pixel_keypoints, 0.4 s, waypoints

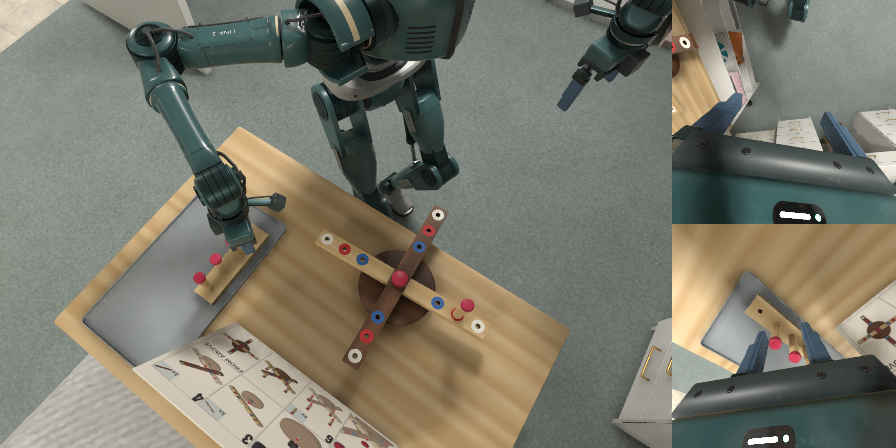R -183 27 887, 2 42 91, 34 85 -40, 46. L 470 -253 818, 2 40 91, 83 -52 21, 110. Base. Camera 965, -2 -40 -91

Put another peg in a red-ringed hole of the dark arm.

R374470512386490510396531511 L787221500 B500500500
